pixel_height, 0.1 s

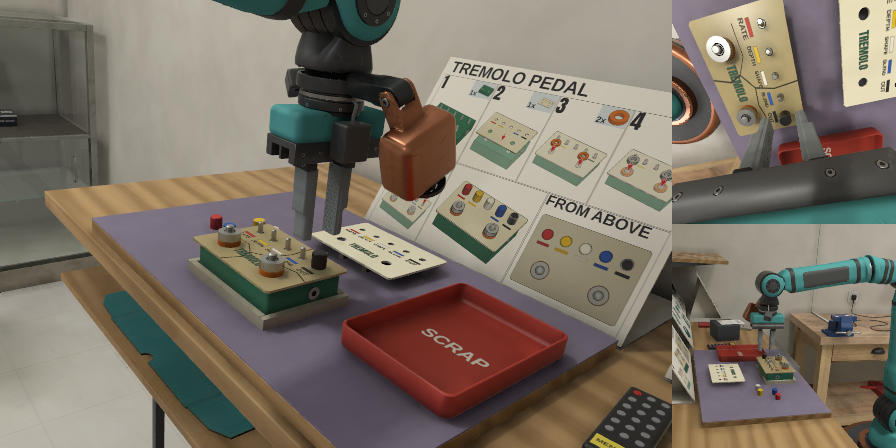R 3 207 565, -1 100 0, 77 0 64, 28. Camera 312, 4 34 94, 99 -11 0

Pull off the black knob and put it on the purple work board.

R321234096500500499500
